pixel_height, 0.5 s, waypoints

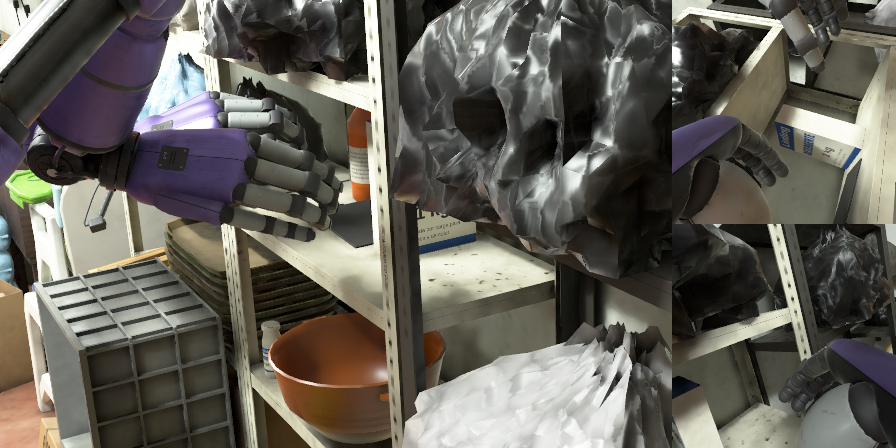R -95 461 1571, 65 57 51, 72 -24 -65, 112, tips 26 13 218, 37 151 220, 7 151 219, -22 152 213, -46 145 194. L -147 508 1850, 77 52 37, -64 63 44, 118, tips 26 -9 218, 36 -153 219, 7 -154 219, -22 -155 213, -48 -159 190. Camera 614, -2 31 95, 100 7 0

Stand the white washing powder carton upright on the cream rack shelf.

R325201119555499485501t499500500i500500500m500501500r500500500l498507498 L285188089440507524500t500500500i500500500m500499500r501499500l500500500
